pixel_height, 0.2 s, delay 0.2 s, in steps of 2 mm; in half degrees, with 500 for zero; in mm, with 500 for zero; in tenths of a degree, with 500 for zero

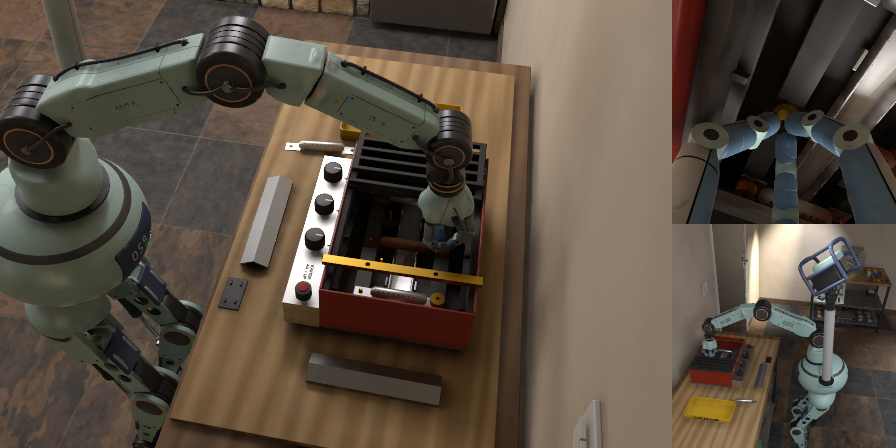R 198 1021 792, 9 100 -2, -95 9 29, 7, tips 0 -13 147, 10 4 146, -9 7 146. Base. Camera 1954, 0 77 63, 100 0 0

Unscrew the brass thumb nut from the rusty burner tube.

R444240468504548500514t500499500i509505503m495501502 B500500500
